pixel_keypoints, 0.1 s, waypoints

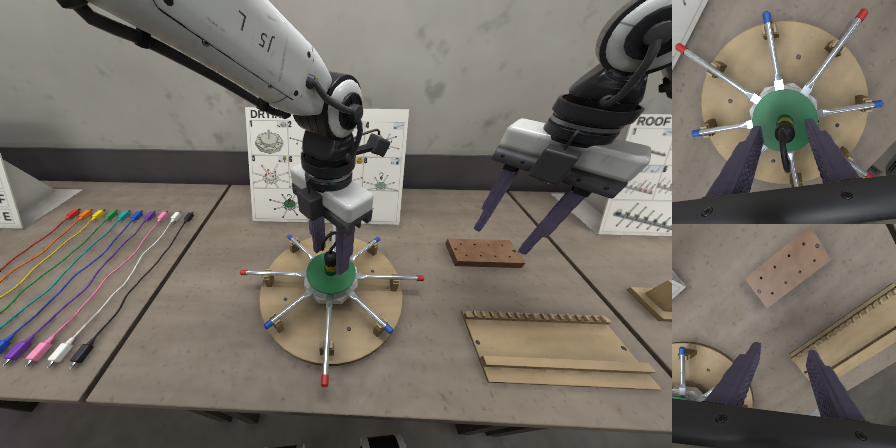R 282 16 377, 0 73 69, 68 50 -53, 60. L -10 59 421, 0 73 69, 66 51 -54, 56. Base. Camera 1221, 0 -73 -68

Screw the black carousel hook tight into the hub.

R711417500641495499692532500 L492470496500554523487537472 B500500499
